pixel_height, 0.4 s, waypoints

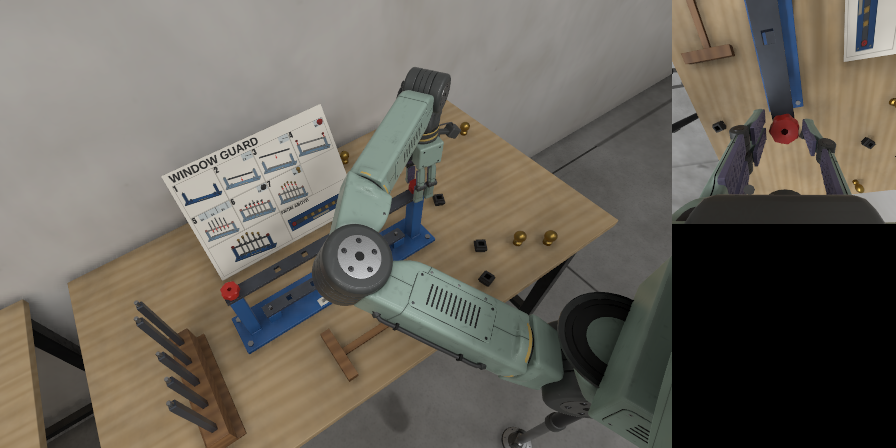R 119 673 608, 0 100 0, -38 0 93, 47. Base. Camera 874, -8 80 60, 100 9 0

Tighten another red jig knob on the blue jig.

R416183201500407500500 B500500500
